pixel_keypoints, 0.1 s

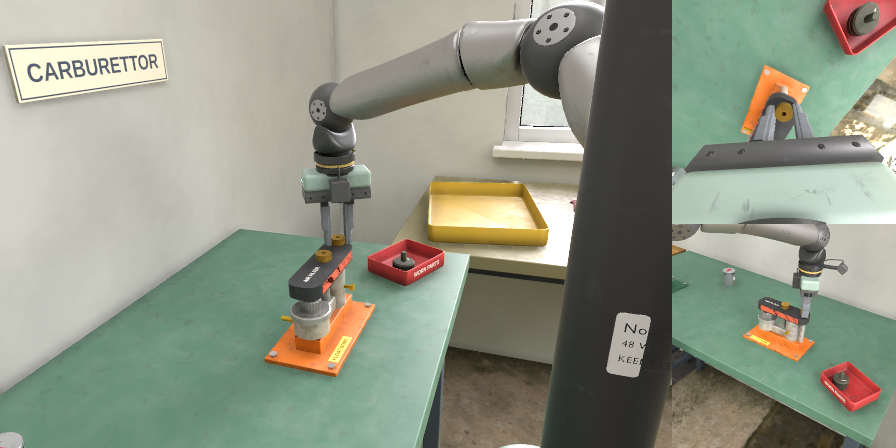R 3 22 875, 4 93 36, 98 -10 15, 25. Camera 482, -3 -93 -36

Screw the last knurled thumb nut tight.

R498418500495516507506517493
